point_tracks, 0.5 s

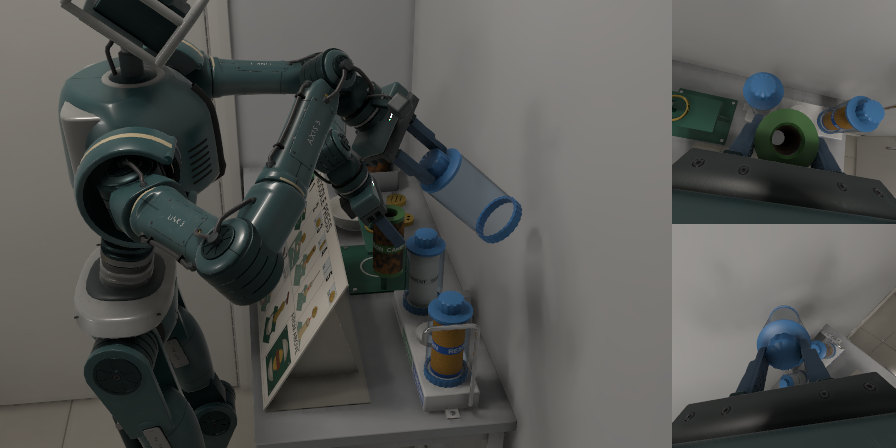R 140 -91 1243, 72 53 44, -37 84 -40, 43. L 108 12 1560, 58 66 48, 11 52 -85, 56. Base. Camera 1070, -1 -85 -52
0: (372.5, 113.2, 1.190)
1: (436.8, 144.2, 1.256)
2: (422.8, 178.8, 1.231)
10: (356.5, 185.3, 1.503)
11: (397.0, 240.7, 1.528)
12: (389.9, 219.1, 1.593)
base: (0.000, 0.000, 0.000)

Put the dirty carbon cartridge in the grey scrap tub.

0: (372.1, 112.7, 1.191)
1: (435.4, 146.5, 1.254)
2: (423.9, 175.1, 1.233)
10: (347.5, 150.0, 1.597)
11: (386.2, 199.3, 1.634)
12: (376.7, 183.5, 1.689)
